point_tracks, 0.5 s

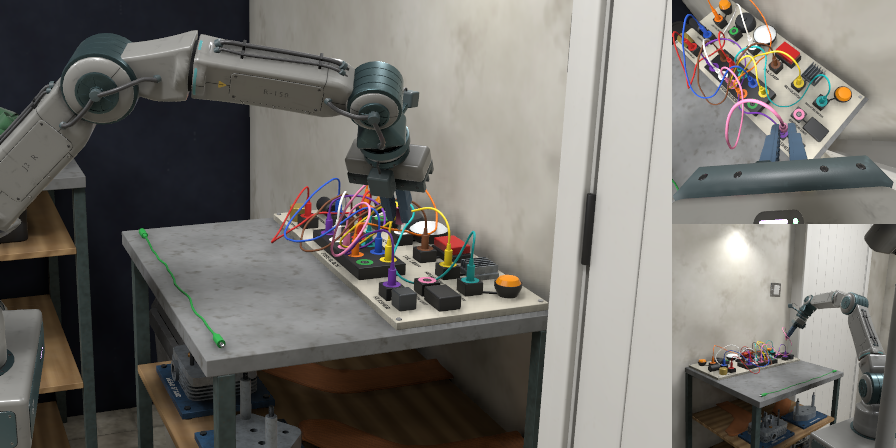R 90 -17 1616, 17 67 72, 93 14 -35, 11. Base. Camera 606, 2 -96 -29
0: (385.8, 151.5, 1.529)
1: (387.4, 209.5, 1.621)
2: (407.6, 212.3, 1.611)
base: (0.000, 0.000, 0.000)

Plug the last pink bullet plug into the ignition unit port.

0: (410.7, 202.1, 1.568)
1: (417.4, 252.7, 1.662)
2: (430.4, 254.9, 1.654)
base: (0.000, 0.000, 0.001)
